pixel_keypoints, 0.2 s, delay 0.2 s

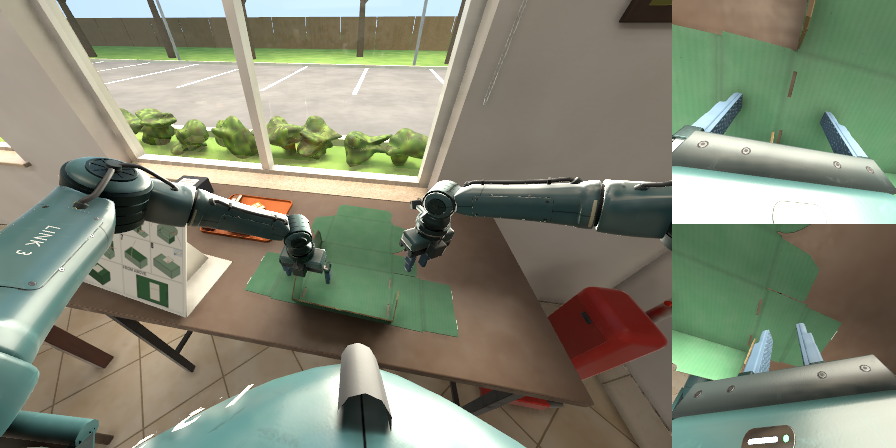R 209 105 587, -2 74 67, 93 -23 28, 35. L -81 151 660, 4 65 76, 97 15 -18, 110. Base. Head 5 42. Camera 568, 0 -75 -67

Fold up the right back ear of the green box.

R596503607571545609591550581 L465550520493588514449575517 B500500500
